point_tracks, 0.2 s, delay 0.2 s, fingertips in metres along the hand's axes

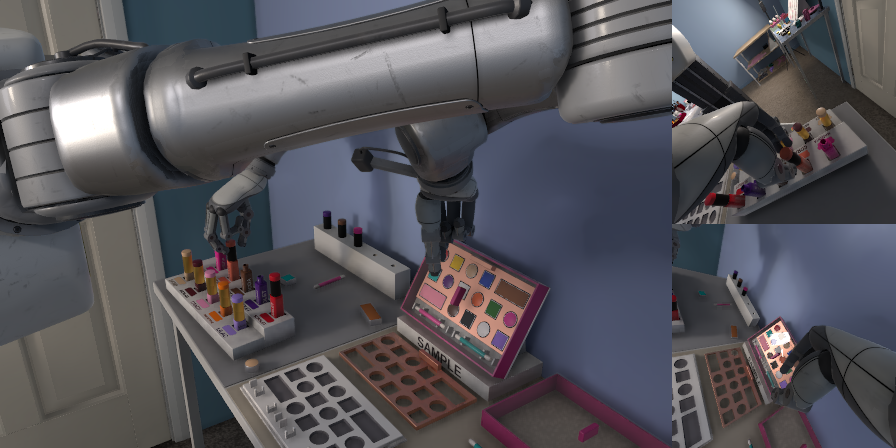R 137 45 809, 3 92 39, 37 -37 85, 14, tips 15 30 134, 16 72 136, 7 47 80, -11 43 71. L -206 37 1188, 2 92 40, 79 -26 56, 25, tips 15 -30 134, 26 -71 135, 7 -71 135, -11 -43 71. Camera 614, -3 -92 -39
0: (440.6, 171.8, 0.763)
1: (433.8, 262.0, 0.795)
2: (439.5, 251.6, 0.824)
3 thumb: (0.015, 0.030, 0.134)
4 index: (0.016, 0.072, 0.136)
5 middle: (0.007, 0.047, 0.080)
6 ring: (-0.011, 0.043, 0.071)
10: (225.1, 184.5, 1.140)
11: (240.8, 238.5, 1.200)
12: (220.7, 244.8, 1.175)
13 thumb: (0.015, -0.030, 0.134)
14 index: (0.026, -0.071, 0.135)
15 middle: (0.007, -0.071, 0.135)
16 ring: (-0.011, -0.043, 0.071)

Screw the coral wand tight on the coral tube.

0: (440.3, 171.7, 0.763)
1: (433.6, 261.8, 0.795)
2: (439.3, 251.5, 0.823)
3 thumb: (0.015, 0.029, 0.134)
4 index: (0.016, 0.071, 0.136)
10: (224.6, 184.6, 1.141)
11: (232.4, 237.0, 1.209)
12: (229.0, 246.7, 1.167)
16 ring: (-0.011, -0.044, 0.071)
